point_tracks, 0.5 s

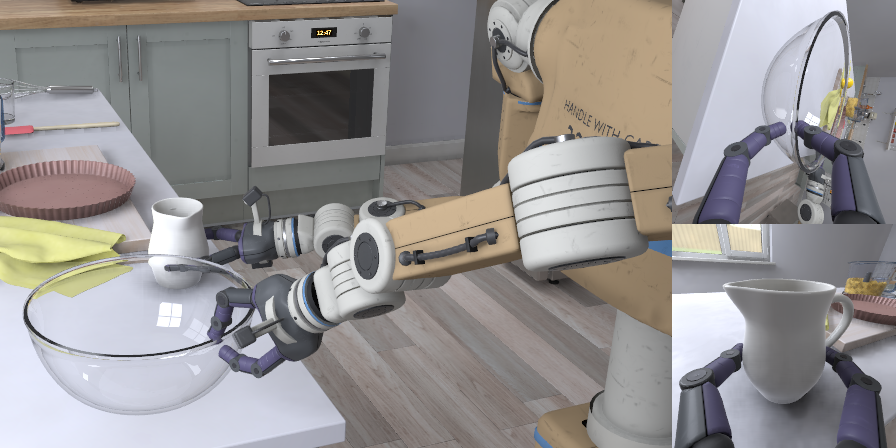R -233 42 1458, -99 13 8, 3 -37 93, 84, tips 0 -50 146, 0 50 147. L -124 139 1087, -65 37 67, -46 -89 4, 7, tips 0 19 145, 0 -4 145. Camera 1540, 3 -93 -37
0: (258.5, 240.7, 1.448)
1: (174.1, 264.7, 1.410)
2: (186.4, 237.4, 1.506)
3: (0.000, -0.050, 0.146)
4: (0.000, 0.050, 0.147)
10: (291.1, 313.9, 1.006)
11: (219.7, 335.7, 1.087)
12: (230.5, 356.9, 1.086)
13: (0.000, 0.019, 0.145)
14: (0.000, -0.004, 0.145)

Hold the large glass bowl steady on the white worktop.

0: (256.5, 199.3, 1.407)
1: (170.1, 220.3, 1.377)
2: (181.8, 197.3, 1.459)
3: (0.000, -0.022, 0.143)
4: (0.000, 0.007, 0.138)
10: (291.6, 315.0, 1.007)
11: (220.9, 338.1, 1.087)
12: (228.9, 354.1, 1.086)
13: (0.000, -0.006, 0.134)
14: (0.000, 0.027, 0.124)
